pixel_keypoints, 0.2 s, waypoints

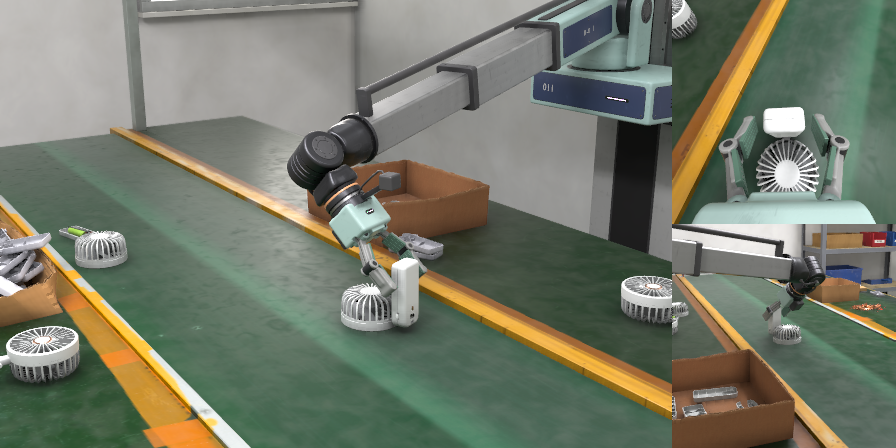R 100 82 1341, 58 79 -20, -60 25 -75, 69. Camera 558, -1 -95 -30

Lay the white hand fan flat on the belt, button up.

R531478488583572500550599500
